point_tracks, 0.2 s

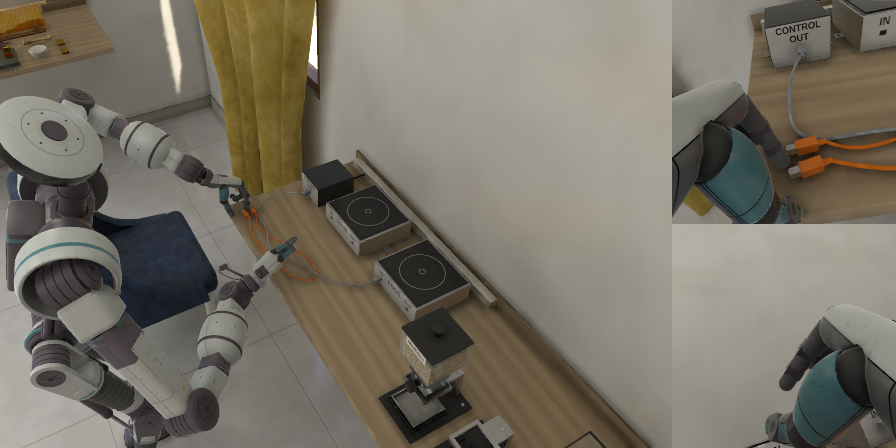R -157 65 2000, 57 -53 63, 54 -33 -77, 16, tips 22 33 153, 23 83 155, 8 54 93. L -365 -60 2263, 26 85 47, -76 48 -44, 23, tips 17 -24 154, 23 -81 155, 8 -54 93. Base. Camera 1561, 0 -72 -70
0: (265.2, 263.0, 1.924)
1: (285.5, 244.0, 2.014)
2: (290.7, 240.7, 1.986)
3: (0.022, 0.033, 0.153)
4: (0.023, 0.083, 0.155)
5: (0.008, 0.054, 0.093)
10: (227.9, 179.4, 2.207)
11: (233.9, 209.9, 2.253)
12: (243.4, 204.6, 2.272)
13: (0.017, -0.024, 0.154)
14: (0.023, -0.081, 0.155)
15: (0.008, -0.054, 0.093)
base: (0.000, 0.000, 0.000)

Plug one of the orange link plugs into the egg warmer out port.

0: (265.7, 263.1, 1.925)
1: (286.0, 244.1, 2.014)
2: (291.1, 240.8, 1.987)
10: (230.9, 181.4, 2.199)
11: (238.6, 211.0, 2.249)
12: (245.0, 207.3, 2.262)
13: (0.023, -0.038, 0.152)
14: (0.023, -0.082, 0.155)
base: (0.000, 0.000, -0.001)
